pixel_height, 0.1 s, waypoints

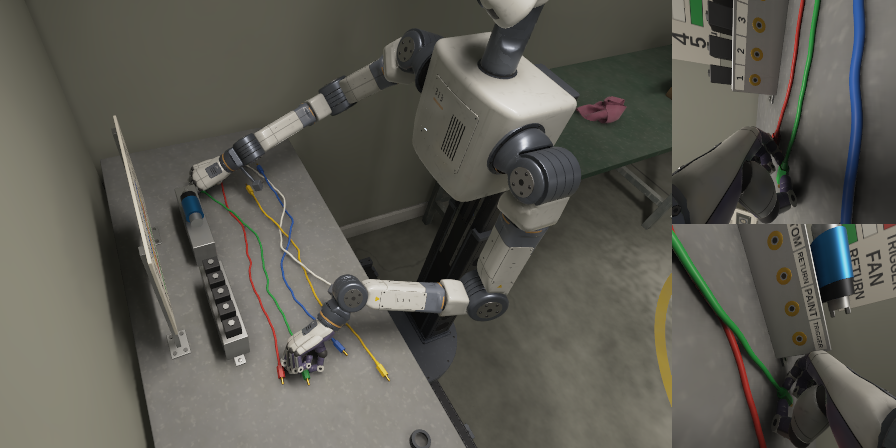R -323 1025 970, -47 83 31, -70 -13 -71, 5, tips 17 32 106, 18 60 108, 6 44 74, -10 40 66, -22 39 60. L 23 1025 407, 8 77 -64, 99 1 14, 6, tips 17 -32 107, 18 -62 108, 6 -44 74, -10 -40 66, -21 -39 59. Base. Camera 1026, 7 76 64, 100 -9 0

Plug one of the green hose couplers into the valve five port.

R198190000501501500495t502508495i502490494m500500498r500500498l501500498 L304375000500500499496t501495497i501507497m500500499r500500500l500500499 B500500500
